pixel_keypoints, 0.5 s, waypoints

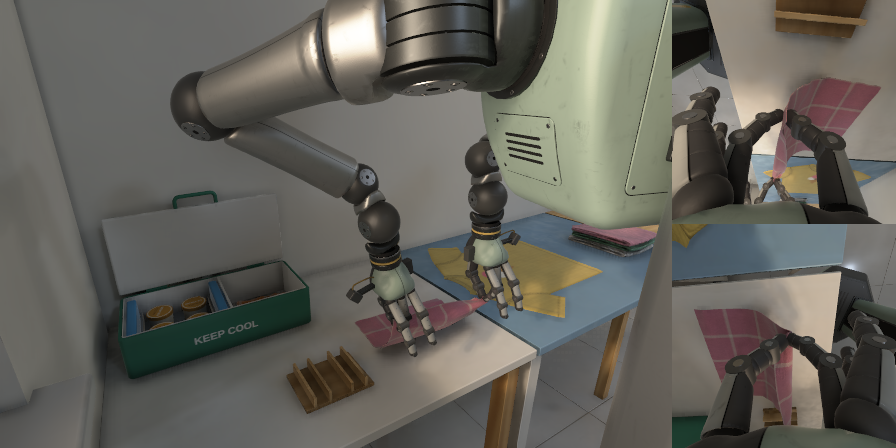R 342 159 875, 10 93 36, 46 28 -84, 0, tips 0 -3 145, 23 78 145, 0 9 148, -23 78 145. L 127 203 777, 21 89 41, -46 -28 84, 0, tips 0 8 146, 23 -78 145, 0 -6 148, -23 -78 145. Base. Camera 573, -3 -94 -34

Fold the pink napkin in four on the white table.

R647531500642597501648602501t500516492i500501500m500471484r500501499 L551573501t500482491i500499500m500527485r500500500 B500500500
